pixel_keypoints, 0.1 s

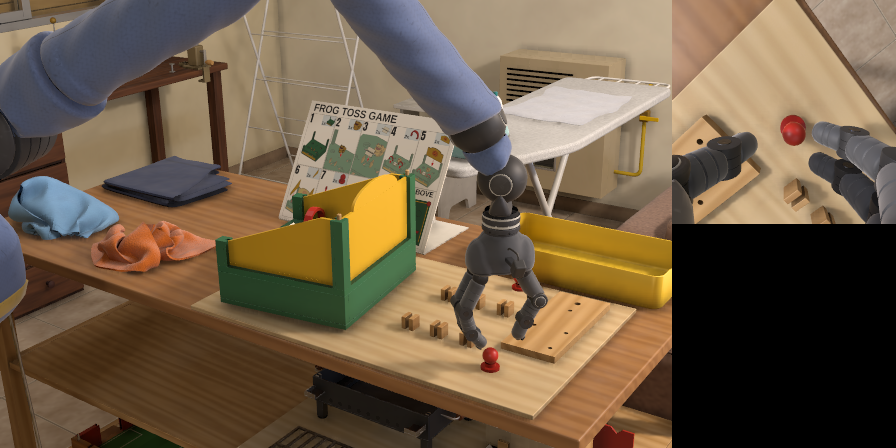R 267 175 1564, 4 93 36, -99 9 -14, 47, tips 0 -36 176, 15 34 178, -15 34 178. Base. Camera 807, -4 -93 -35

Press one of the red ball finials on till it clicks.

R658557501673653502638661500t500500500i500500500m500500500 B500500500
